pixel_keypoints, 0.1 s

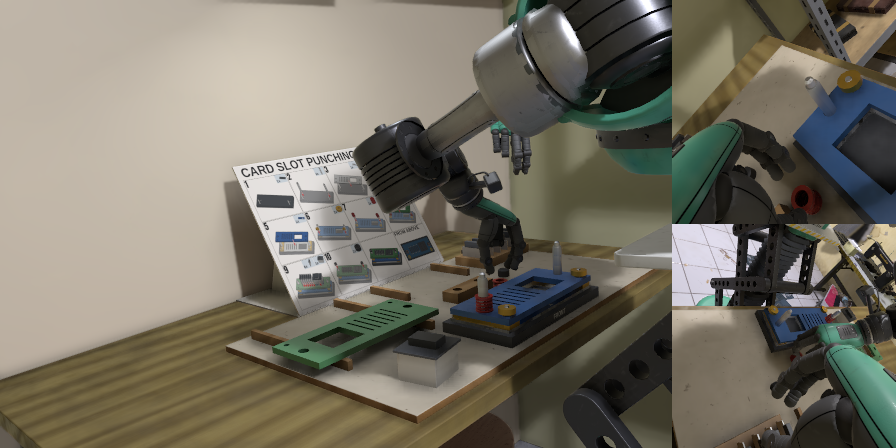R 393 -123 1372, 9 98 19, -10 20 -98, 30, tips 15 25 124, 24 69 125, 6 69 125, -10 41 66, -21 39 60. L 300 74 1164, 9 98 19, -88 16 -45, 34, tips 15 -22 124, 24 -72 125, 6 -72 125, -10 -40 66, -21 -39 60. Base. Camera 1178, -9 -98 -18

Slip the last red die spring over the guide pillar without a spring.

R678329500678412502682415498t500500500m500500500r500500500l500500500 L660469502652569502672562501t500500500i500501500m500501500r500500500l499500500 B500500500
